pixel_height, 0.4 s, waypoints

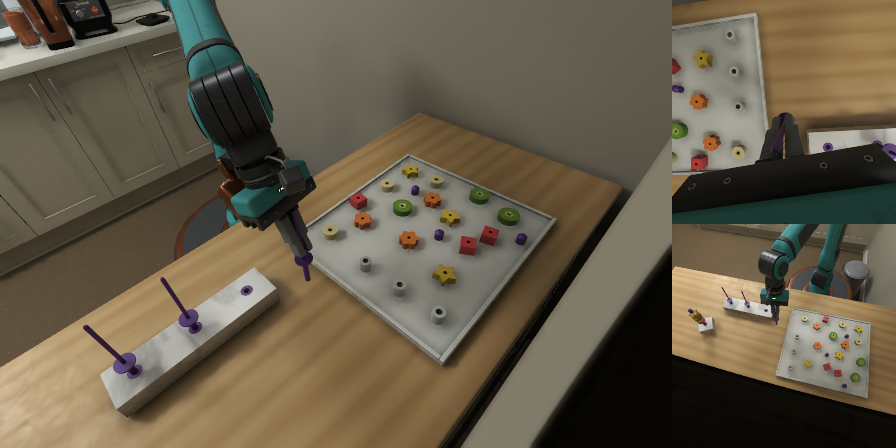R -79 399 365, 28 94 -21, -61 0 -79, 5. Camera 540, -4 70 72, 100 6 0

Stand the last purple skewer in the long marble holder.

R248238138500504500495
